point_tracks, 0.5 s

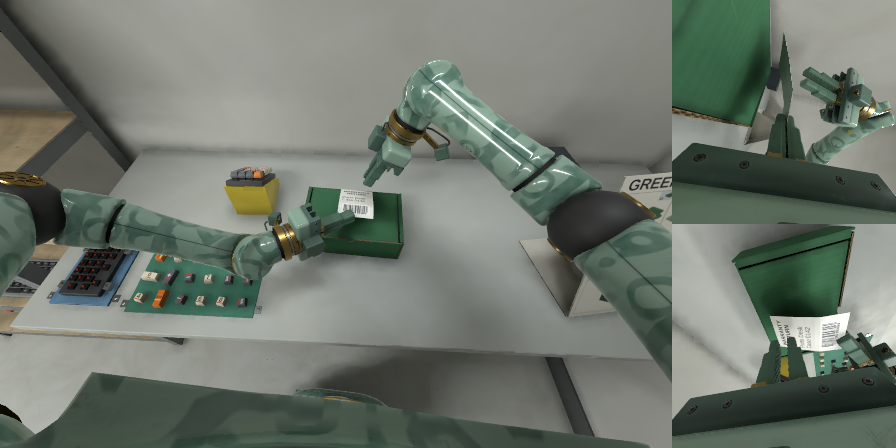R 74 -102 569, -37 52 77, -9 80 -59, 11. L 24 -14 537, 88 -35 34, 3 -65 -76, 0. Base. Head 6 54. Camera 560, 0 -59 -81
0: (398.9, 133.9, 0.477)
1: (368.8, 171.9, 0.579)
2: (368.5, 181.7, 0.560)
10: (293.2, 237.1, 0.497)
11: (347.1, 212.8, 0.530)
12: (346.4, 219.4, 0.545)
base: (0.000, 0.000, 0.000)
head: (0.106, 0.944)

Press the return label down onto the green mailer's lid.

0: (379.9, 148.1, 0.505)
1: (354.3, 181.6, 0.607)
2: (353.5, 191.3, 0.589)
10: (294.7, 241.2, 0.514)
11: (346.9, 220.1, 0.552)
12: (345.9, 226.6, 0.567)
